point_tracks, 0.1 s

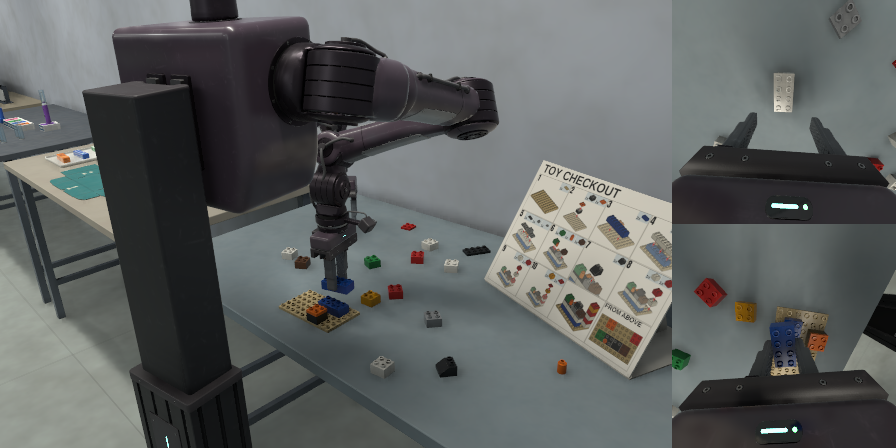R 3 120 1270, 7 93 36, -53 34 -78, 30. L 6 -9 1625, 7 93 36, 99 -1 -15, 76. Base. Camera 658, -7 -93 -37
0: (332.2, 227.3, 1.227)
1: (342.4, 274.6, 1.290)
2: (329.9, 284.5, 1.251)
10: (334.1, 177.5, 1.581)
11: (354.6, 219.4, 1.618)
12: (319.6, 219.9, 1.632)
base: (0.000, 0.000, 0.000)

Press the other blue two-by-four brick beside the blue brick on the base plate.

0: (313.4, 224.7, 1.254)
1: (320.8, 274.0, 1.305)
2: (314.4, 277.5, 1.291)
10: (334.5, 178.4, 1.609)
11: (354.7, 219.0, 1.649)
12: (320.1, 220.2, 1.659)
